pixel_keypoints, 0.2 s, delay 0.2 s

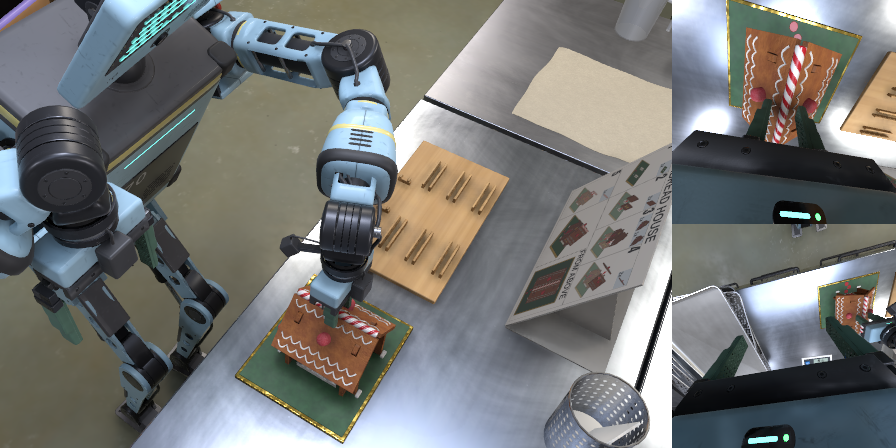R -251 77 721, -6 64 77, 52 -64 57, 110. L 3 140 1048, -6 65 76, 52 -63 58, 34. Base. Camera 1045, 7 -64 -77

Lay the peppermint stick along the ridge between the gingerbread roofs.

R250499500 L506549485 B500500500
